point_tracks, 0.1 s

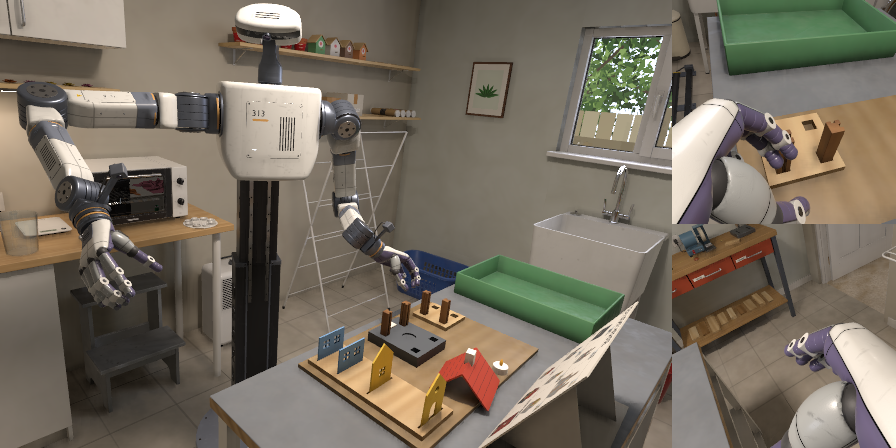R -344 99 789, 72 68 17, -4 29 -96, 96, tips 15 -12 123, 21 106 124, 4 106 125, -13 107 122, -28 104 102. L 222 181 1337, 39 90 -19, -70 15 -70, 33, tips 15 -23 125, 24 -70 125, 6 -71 126, -10 -41 64, -22 -40 58. Base. Camera 1515, 7 -96 -29
0: (86.1, 233.1, 0.769)
1: (155.1, 266.1, 0.845)
2: (125.0, 292.7, 0.734)
3: (0.015, -0.012, 0.123)
4: (0.021, 0.106, 0.124)
5: (0.004, 0.106, 0.125)
6: (-0.013, 0.107, 0.122)
7: (-0.028, 0.104, 0.102)
10: (392.2, 247.0, 1.360)
11: (403.7, 285.5, 1.319)
12: (413.9, 281.1, 1.356)
13: (0.015, -0.023, 0.125)
14: (0.024, -0.070, 0.125)
15: (0.006, -0.071, 0.126)
16: (-0.010, -0.041, 0.064)
17: (-0.022, -0.040, 0.058)
base: (0.000, 0.000, 0.000)

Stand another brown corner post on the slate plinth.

0: (86.5, 233.1, 0.769)
1: (155.4, 266.1, 0.845)
2: (125.4, 292.7, 0.734)
10: (402.4, 248.4, 1.399)
11: (413.1, 286.2, 1.359)
12: (423.0, 281.6, 1.398)
13: (0.015, -0.022, 0.125)
14: (0.024, -0.072, 0.125)
15: (0.006, -0.072, 0.126)
16: (-0.010, -0.041, 0.065)
17: (-0.021, -0.040, 0.059)
